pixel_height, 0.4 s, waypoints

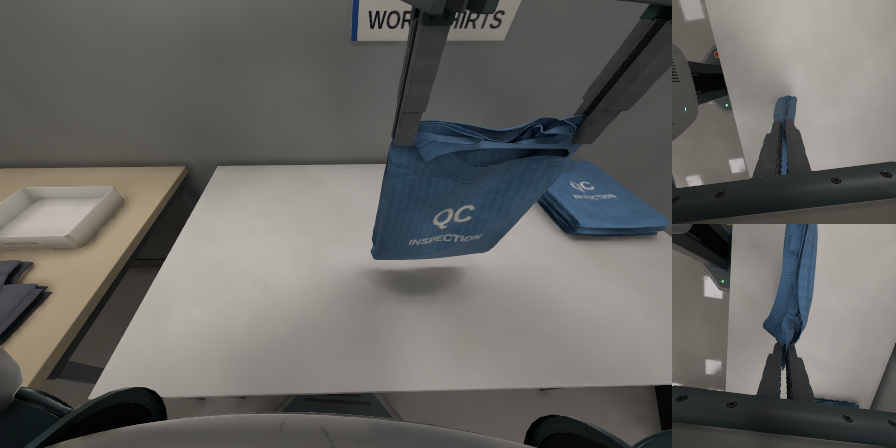R 323 140 287, 0 100 0, -3 0 100, 8. L 88 140 280, 0 100 0, -2 0 100, 7. Base. Head 3 49. Camera 537, 0 75 66, 100 0 0

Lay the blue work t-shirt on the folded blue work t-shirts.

R582130396500500500498 L404131398500500500499 B516430500 E499500
